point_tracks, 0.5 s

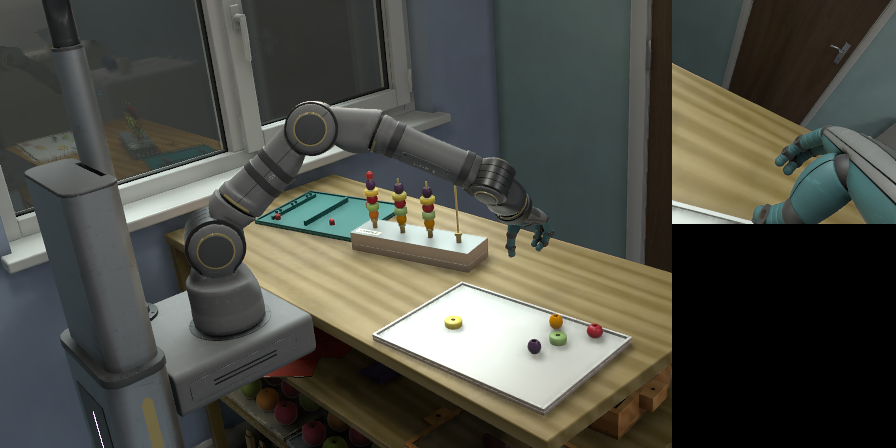R 354 44 1435, 1 80 60, 91 -26 33, 42, tips 13 11 105, 20 66 105, 6 67 105. Base. Camera 746, -12 -92 -37
0: (533.4, 194.0, 1.363)
1: (510.0, 251.1, 1.425)
2: (537.6, 242.3, 1.445)
3: (0.013, 0.011, 0.105)
4: (0.020, 0.066, 0.105)
5: (0.006, 0.067, 0.105)
base: (0.000, 0.000, 0.000)

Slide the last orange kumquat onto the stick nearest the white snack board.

0: (565.2, 248.4, 1.294)
1: (539.4, 303.0, 1.364)
2: (571.2, 295.4, 1.375)
4: (0.020, 0.067, 0.105)
